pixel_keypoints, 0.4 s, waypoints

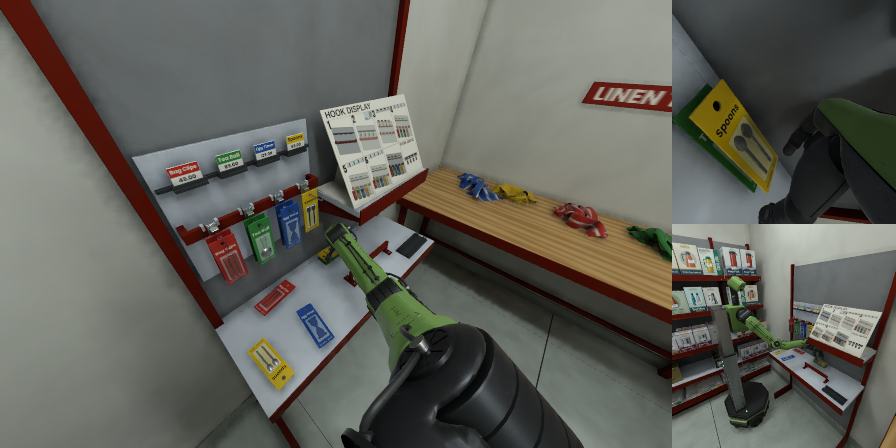R 24 78 952, 46 40 79, -62 -49 61, 40, tips 15 9 125, 15 84 126, 7 44 74, -10 40 66. Base. Head -44 38. Camera 732, 0 -79 -62

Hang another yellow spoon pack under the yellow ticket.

R486512511505530516495519513i500500500m500500499r500500499 B500500500 E500500
